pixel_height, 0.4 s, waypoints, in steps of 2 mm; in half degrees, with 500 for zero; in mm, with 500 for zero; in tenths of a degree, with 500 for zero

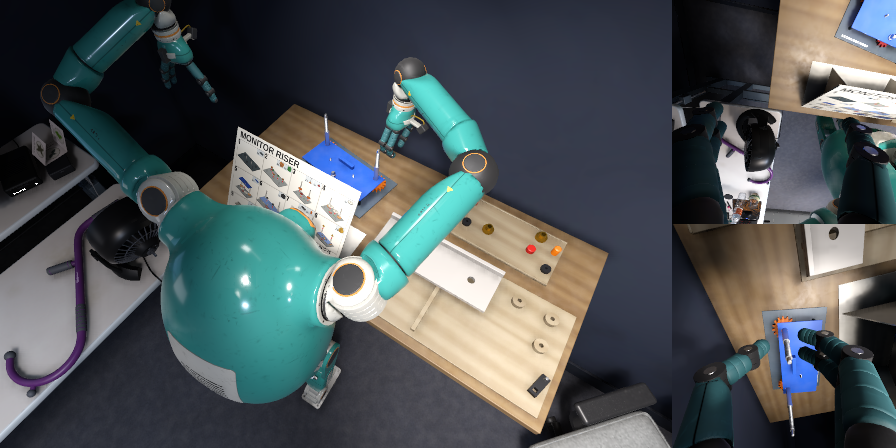R 145 807 768, -5 100 -3, -71 -5 -71, 31, tips 0 -25 146, 12 23 147, -12 24 147. L -406 660 854, 0 100 -1, 88 -1 -48, 126, tips 0 75 145, 12 -74 147, -12 -74 147. Base. Camera 1876, -2 84 54, 100 3 0

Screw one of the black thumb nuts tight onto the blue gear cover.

R441171526501501499501t500500500i500500500m500500500 L190088608500500500500
